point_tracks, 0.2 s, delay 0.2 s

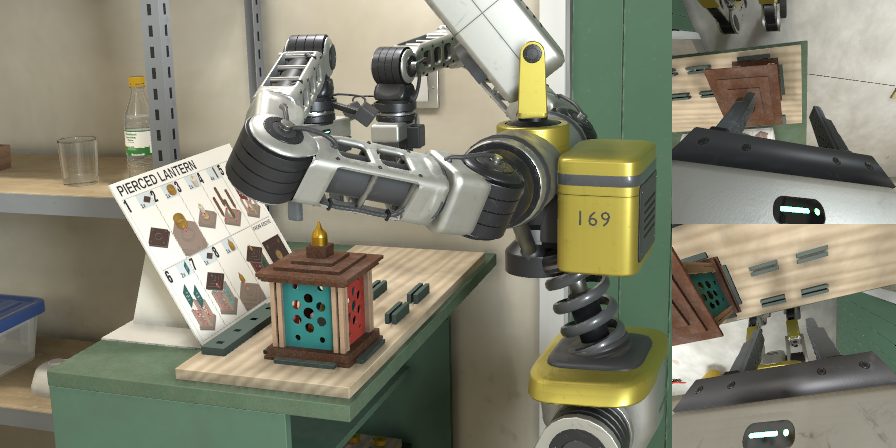R 102 -51 1815, 4 97 23, 37 -23 90, 59. L -28 -26 1554, 4 97 23, -65 20 -73, 77. Base. Camera 1440, -4 -97 -23
0: (394.7, 119.6, 1.788)
1: (389.1, 196.9, 1.779)
2: (404.6, 187.1, 1.851)
10: (311.5, 120.4, 1.526)
11: (292.1, 211.6, 1.518)
12: (337.6, 198.5, 1.589)
base: (0.000, 0.000, 0.000)

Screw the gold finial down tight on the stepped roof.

0: (394.7, 119.9, 1.788)
1: (389.1, 197.2, 1.780)
2: (404.6, 187.3, 1.851)
10: (311.4, 120.2, 1.499)
11: (290.5, 213.2, 1.489)
12: (338.9, 199.9, 1.562)
